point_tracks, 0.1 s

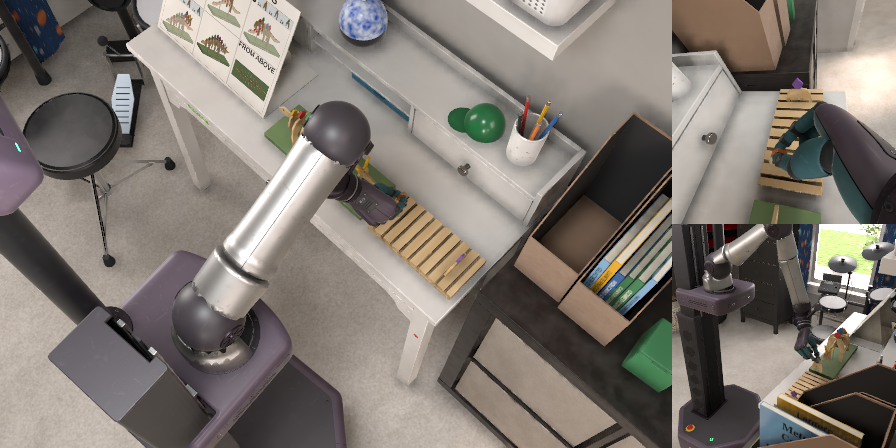R 136 -59 1565, 48 -16 86, 62 76 -20, 0, tips 15 40 125, 18 55 126, 6 44 65, -10 41 57, -21 40 52. Base. Camera 1509, -1 -44 -90
0: (374.0, 203.3, 1.461)
1: (394.8, 192.1, 1.567)
2: (400.7, 199.1, 1.563)
3: (0.015, 0.040, 0.125)
4: (0.018, 0.055, 0.126)
5: (0.006, 0.044, 0.065)
6: (-0.010, 0.041, 0.057)
7: (-0.021, 0.040, 0.052)
base: (0.000, 0.000, 0.000)

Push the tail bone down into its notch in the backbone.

0: (366.5, 189.9, 1.443)
1: (388.4, 179.7, 1.549)
2: (394.4, 186.7, 1.545)
3: (0.016, 0.052, 0.121)
4: (0.019, 0.042, 0.121)
5: (0.006, 0.044, 0.064)
7: (-0.021, 0.041, 0.051)
